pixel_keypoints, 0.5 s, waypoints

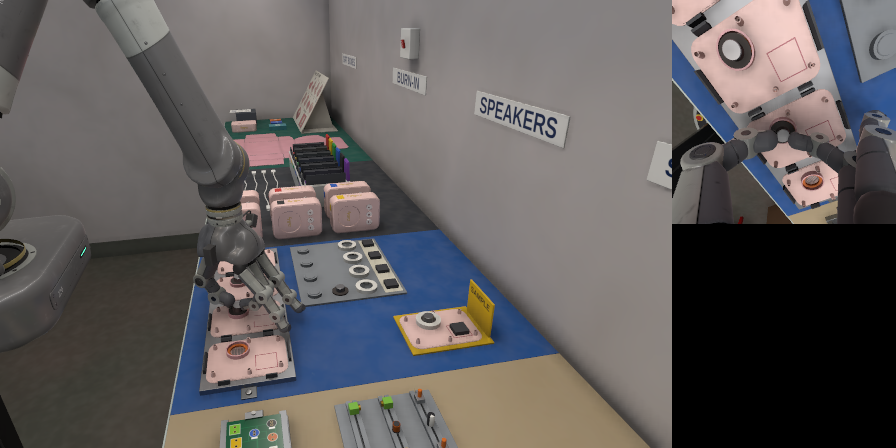R -183 153 830, 3 91 40, 94 10 -31, 12, tips 0 -20 157, 30 110 169, 0 15 160, -30 108 169. Base. Camera 1307, -2 -91 -41

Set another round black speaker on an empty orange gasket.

R394538502398623500407625504t500502499i500504498m500498499r500500500 B500500500
